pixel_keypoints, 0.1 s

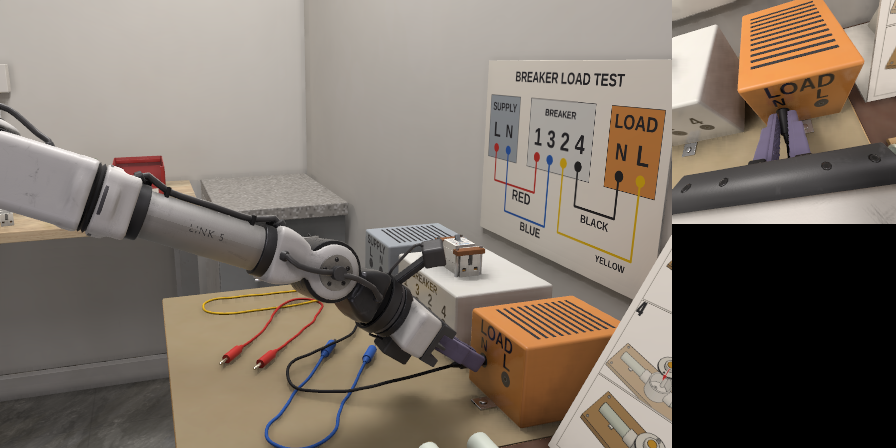R 160 161 754, 78 50 38, 29 24 -93, 12. Camera 401, -1 -97 -25

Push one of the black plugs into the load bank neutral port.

R557630501621682512640709490
